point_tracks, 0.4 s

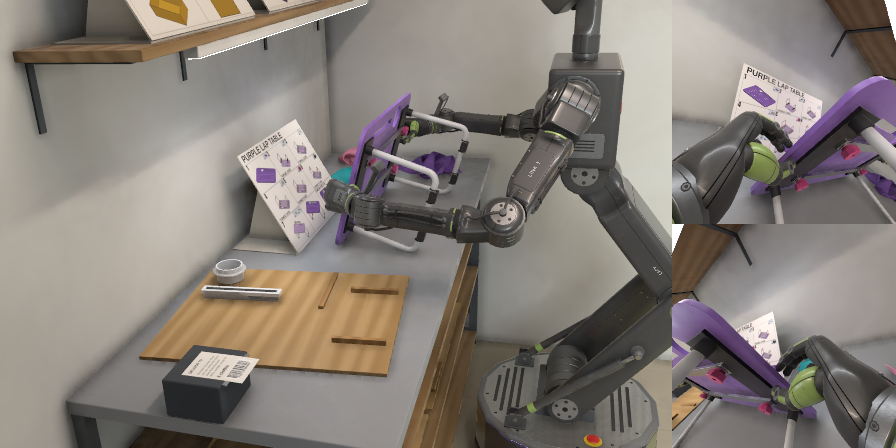R 202 -273 2237, -37 64 -68, -92 -32 21, 21, tips 15 28 125, 24 64 126, 7 64 125, -10 40 66, -21 39 59. L 31 -86 1776, 24 -4 97, 92 33 -22, 16, tips 16 -32 124, 23 -63 125, 6 -64 125, -10 -41 66, -21 -39 59. Base. Camera 742, -5 -93 -36
0: (408.9, 118.1, 2.318)
1: (403.7, 139.9, 2.232)
2: (391.8, 136.2, 2.241)
3: (0.015, 0.028, 0.125)
4: (0.024, 0.064, 0.126)
5: (0.007, 0.064, 0.125)
6: (-0.010, 0.040, 0.066)
7: (-0.021, 0.039, 0.059)
10: (336.0, 189.1, 1.660)
11: (353.9, 191.7, 1.773)
12: (340.8, 187.1, 1.780)
13: (0.016, -0.032, 0.124)
14: (0.023, -0.063, 0.125)
15: (0.006, -0.064, 0.125)
16: (-0.010, -0.041, 0.066)
17: (-0.021, -0.039, 0.059)
base: (0.000, 0.000, 0.000)

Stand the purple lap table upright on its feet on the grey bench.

0: (407.6, 120.4, 2.307)
1: (401.9, 142.3, 2.222)
2: (390.7, 138.8, 2.230)
3: (0.015, 0.030, 0.125)
4: (0.024, 0.064, 0.125)
5: (0.007, 0.063, 0.125)
6: (-0.011, 0.040, 0.066)
7: (-0.021, 0.039, 0.060)
10: (337.4, 189.0, 1.675)
11: (355.6, 191.7, 1.787)
12: (341.4, 186.8, 1.796)
13: (0.015, -0.029, 0.125)
14: (0.023, -0.064, 0.125)
15: (0.006, -0.064, 0.126)
16: (-0.010, -0.040, 0.066)
17: (-0.021, -0.039, 0.060)
